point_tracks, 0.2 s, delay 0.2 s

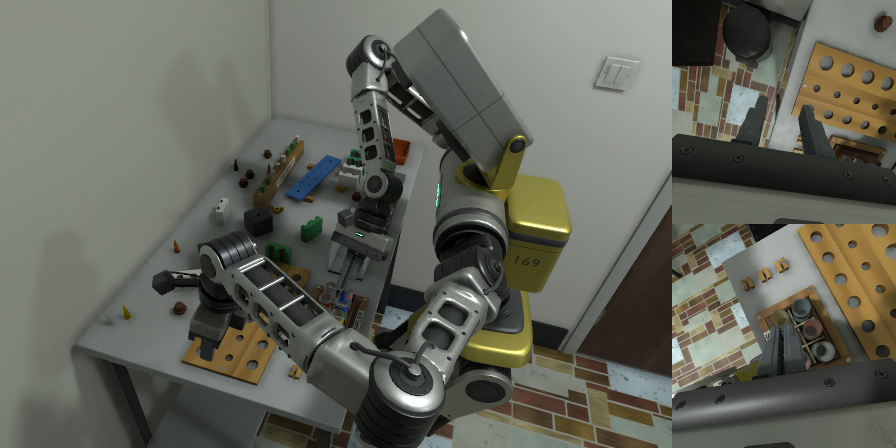R 18 120 965, -36 93 12, -85 -38 37, 4. L -201 193 784, -26 71 65, 21 -61 76, 37. Base. Camera 833, 6 -77 -64
0: (365.8, 227.8, 0.950)
1: (349.0, 285.2, 0.960)
2: (339.0, 280.2, 0.969)
10: (220.3, 296.0, 0.706)
11: (219.3, 327.2, 0.805)
12: (205.0, 355.2, 0.762)
base: (0.000, 0.000, 0.000)

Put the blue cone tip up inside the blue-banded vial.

0: (365.3, 230.6, 0.956)
1: (349.1, 287.9, 0.966)
2: (338.3, 282.5, 0.975)
10: (220.4, 296.0, 0.706)
11: (219.3, 327.2, 0.805)
12: (205.1, 355.3, 0.762)
